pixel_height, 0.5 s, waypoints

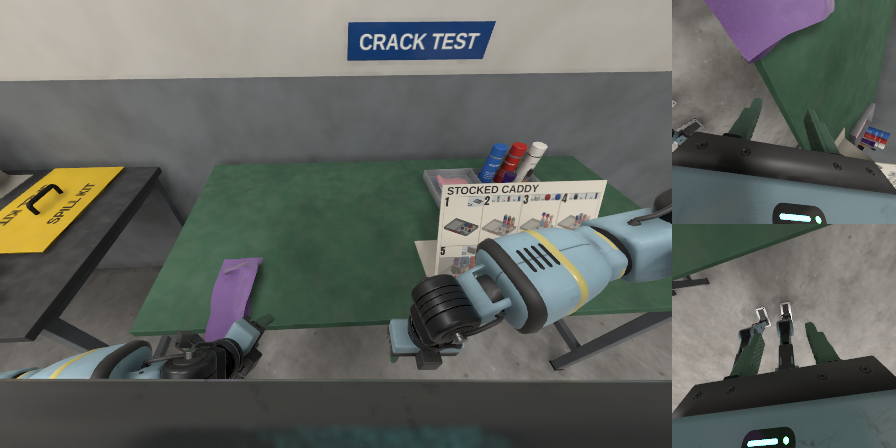R 148 539 162, 0 100 1, 100 0 1, 58. L -168 571 220, 19 75 64, 53 -62 58, 60. Base. Head 0 46. Camera 642, 0 72 70, 100 0 0

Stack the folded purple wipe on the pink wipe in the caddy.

R410355103 L234343067525462477506 B500500500 E499500
